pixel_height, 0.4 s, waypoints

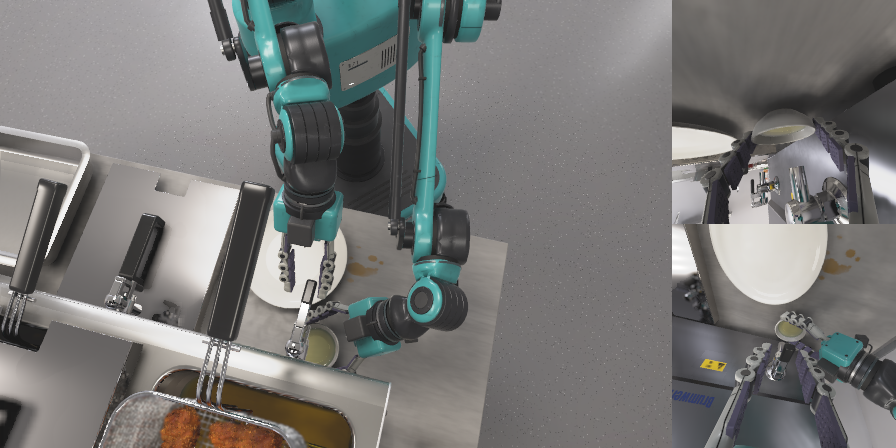R -86 732 170, -11 87 -49, 98 0 -21, 39. L -85 876 87, -73 67 -16, 22 0 -98, 83. Camera 911, -5 94 33, 100 6 0

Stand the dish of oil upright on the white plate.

R303262199500500500513 L315344047500500500490
